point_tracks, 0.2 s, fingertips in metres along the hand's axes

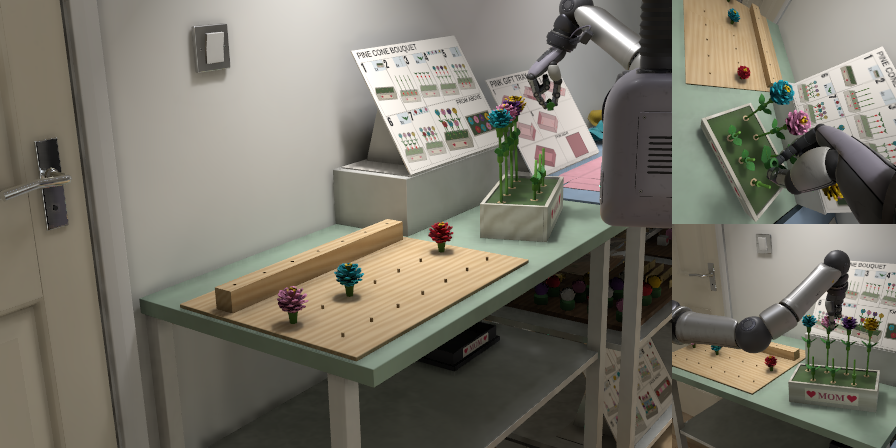R 458 -260 1859, 29 92 25, -95 24 21, 0, tips 12 31 104, 13 49 105, 6 38 53, -9 36 47. Base. Camera 1311, -5 -96 -27
0: (535.7, 46.8, 1.829)
1: (553.6, 100.2, 1.857)
2: (544.1, 102.8, 1.861)
3 thumb: (0.012, 0.031, 0.104)
4 index: (0.013, 0.049, 0.105)
5 middle: (0.006, 0.038, 0.053)
6 ring: (-0.009, 0.036, 0.047)
base: (0.000, 0.000, 0.000)

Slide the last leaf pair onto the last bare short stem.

0: (537.5, 56.3, 1.894)
1: (554.8, 108.3, 1.915)
2: (545.8, 110.5, 1.922)
3 thumb: (0.013, 0.039, 0.101)
4 index: (0.014, 0.040, 0.102)
